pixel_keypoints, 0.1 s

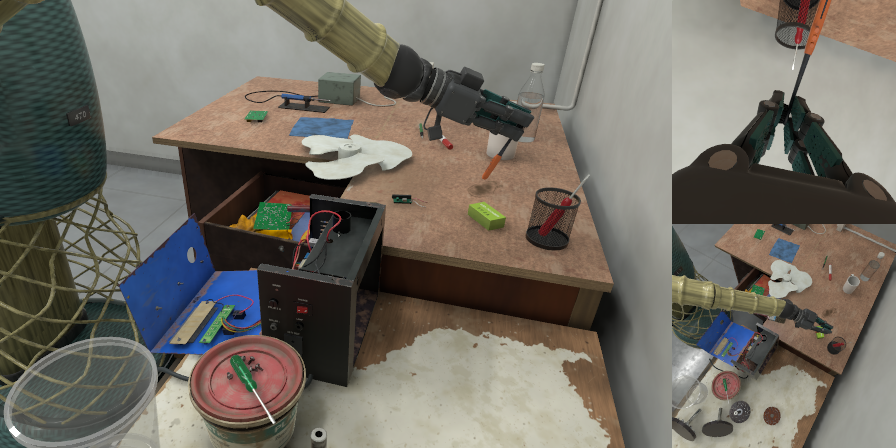R 317 -180 885, 93 34 16, 9 -61 78, 12. Camera 639, 2 -86 -50

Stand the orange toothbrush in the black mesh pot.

R645321491710355492707347482
